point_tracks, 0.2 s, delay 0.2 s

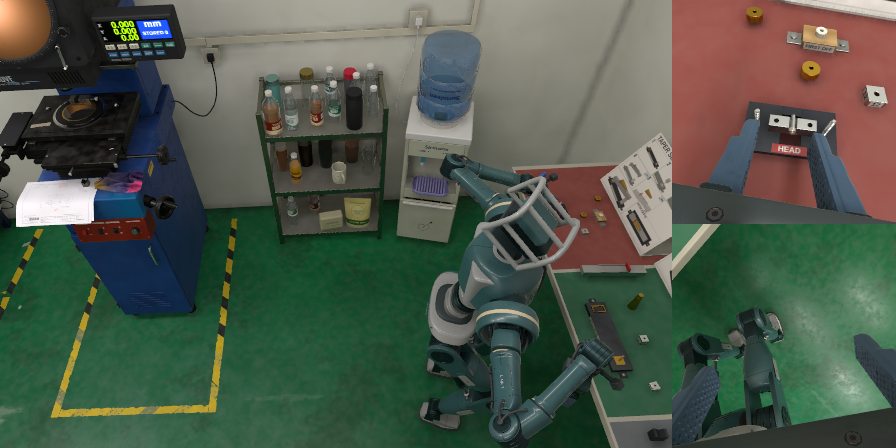R 675 462 1462, 3 63 77, -45 70 -55, 110. L 911 -84 2102, 79 37 49, -1 81 -59, 41. Base. Camera 1654, -3 -64 -77
0: (583.7, 366.3, 1.369)
1: (573.4, 364.1, 1.498)
2: (564.9, 403.8, 1.426)
10: (537.7, 191.2, 2.043)
11: (556.7, 208.5, 2.084)
12: (553.2, 196.9, 2.120)
base: (0.000, 0.000, 0.000)

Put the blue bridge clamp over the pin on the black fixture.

10: (542.0, 177.7, 2.029)
11: (554.2, 204.3, 2.074)
12: (553.4, 181.1, 2.128)
